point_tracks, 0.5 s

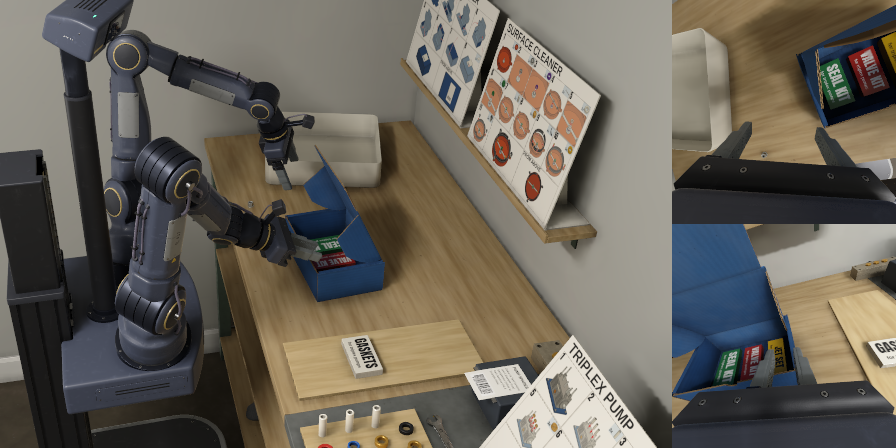R -50 59 1939, 81 26 53, 26 65 -71, 26. L -113 -130 2161, 24 67 70, -12 74 -66, 90. Base. Camera 2102, 4 -84 -54
0: (266.3, 236.0, 1.875)
1: (309.9, 242.9, 1.955)
2: (314.9, 256.9, 1.923)
10: (275.2, 133.7, 2.077)
11: (285.5, 185.9, 2.124)
12: (292.7, 154.7, 2.197)
base: (0.000, 0.000, 0.000)

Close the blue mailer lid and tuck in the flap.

0: (275.6, 221.7, 1.848)
1: (320.5, 232.4, 1.930)
2: (322.5, 256.8, 1.873)
10: (286.5, 124.5, 2.119)
11: (278.5, 177.6, 2.151)
12: (305.4, 157.3, 2.222)
